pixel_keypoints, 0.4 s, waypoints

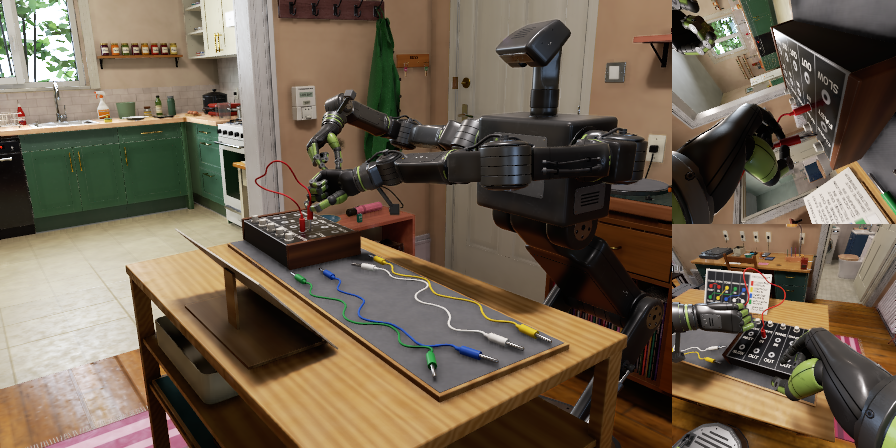R -13 -154 1492, 32 91 -27, -87 17 -47, 13, tips 15 27 125, 15 66 125, 6 44 74, -10 40 66, -22 39 59. L -69 -35 1287, -81 52 -26, 43 22 -88, 1, tips 17 -36 106, 18 -59 108, 7 -45 63, -10 -43 56, -22 -42 51. Base. Camera 450, -3 -96 -27

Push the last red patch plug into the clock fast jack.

R480358500500413501488415499t500500500i500500500m500500499r500500500l501500499 L512440499473481504470478499t501495498i500505498m500500500r500500500l500500500 B500500500
